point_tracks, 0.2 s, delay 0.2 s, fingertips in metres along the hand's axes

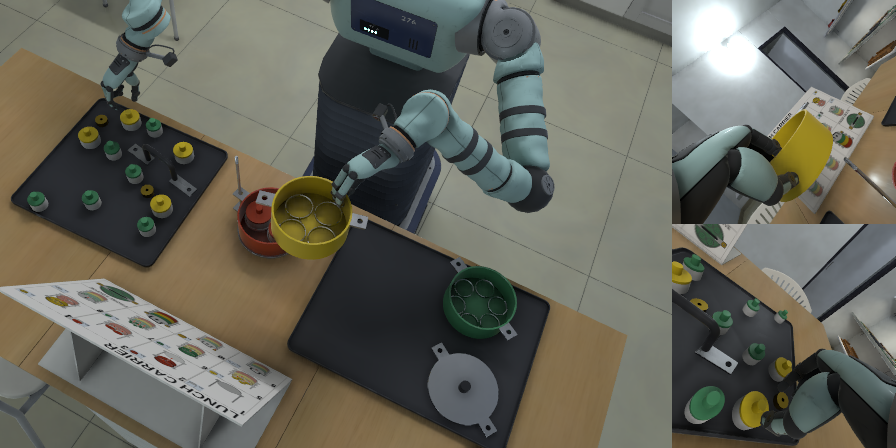R -457 -265 1313, -8 49 87, -78 51 -36, 17, tips 13 18 104, 13 60 106, 5 37 62. L 10 -45 1047, -44 70 56, 59 -24 77, 0, tips 14 -35 102, 19 -45 104, 3 -47 104. Base. Camera 1125, 8 -49 -87
0: (110.7, 60.5, 1.210)
1: (131.8, 96.9, 1.320)
2: (116.3, 104.4, 1.307)
3 thumb: (0.013, 0.018, 0.104)
4 index: (0.013, 0.060, 0.106)
5 middle: (0.005, 0.037, 0.062)
10: (373.9, 142.7, 0.980)
11: (343.9, 195.5, 1.055)
12: (337.2, 197.9, 1.039)
13 thumb: (0.014, -0.035, 0.102)
14 index: (0.019, -0.045, 0.104)
15 middle: (0.003, -0.047, 0.104)
base: (0.000, 0.000, 0.000)

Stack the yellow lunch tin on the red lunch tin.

0: (110.5, 60.5, 1.210)
1: (131.7, 96.9, 1.321)
2: (116.1, 104.5, 1.307)
4 index: (0.012, 0.060, 0.106)
10: (353.5, 110.9, 0.979)
11: (320.2, 159.7, 1.059)
12: (311.6, 159.9, 1.045)
13 thumb: (0.018, -0.057, 0.089)
14 index: (0.016, -0.029, 0.095)
15 middle: (0.004, -0.039, 0.099)
